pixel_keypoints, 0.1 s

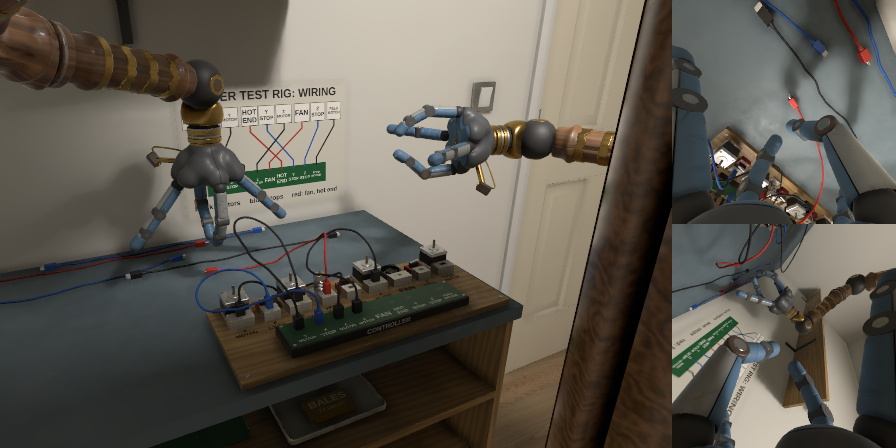R 131 -159 937, -99 5 -14, 0 -93 -37, 24, tips 0 -22 179, 144 0 160, 0 22 179, -146 0 158. L -238 21 929, -1 93 36, -55 -30 78, 15, tips 0 18 179, 142 0 161, 0 -17 179, -146 0 158. Base. Camera 451, 1 -93 -37

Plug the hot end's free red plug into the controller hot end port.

R623375501564392499566363502t500500500i503500497m500500499r501500501 L370431526375512530378524523t500500500i505500496m500499500r500500500 B500500500
